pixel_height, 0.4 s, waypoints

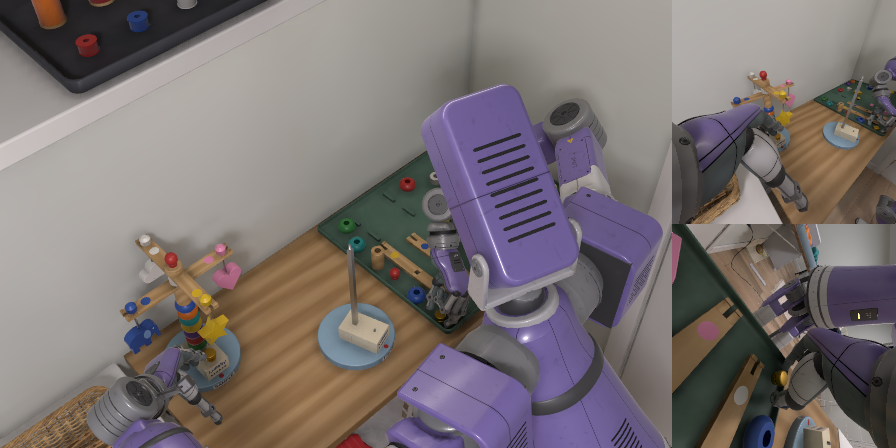R 132 1321 995, -41 86 -29, 59 0 -81, 22, tips 15 21 124, 15 73 125, 6 43 74, -10 40 66. L -269 1076 684, 47 87 17, 35 0 -94, 96, tips 15 12 123, 21 -106 124, 4 -106 125, -13 -107 122. Base. Camera 1344, -4 72 69, 100 6 0

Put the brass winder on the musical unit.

R439312021500500500495t500504500i500496500m500500500r500500499 L205386267 B500500500
